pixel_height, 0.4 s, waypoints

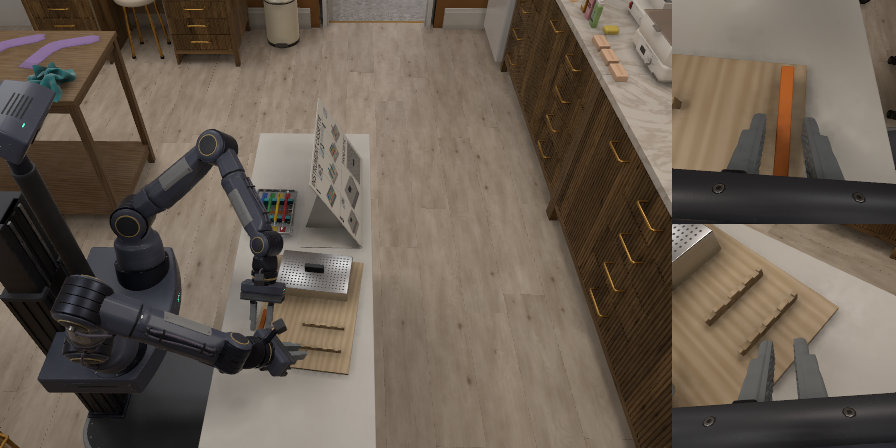R -107 1200 692, 57 71 42, 59 0 -81, 16. L -217 1261 803, -9 74 -66, -99 0 14, 30. Base. Camera 1306, -1 73 68, 100 1 0

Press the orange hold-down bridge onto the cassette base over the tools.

R297350106499500500500 L260326042500500500470 B500500500
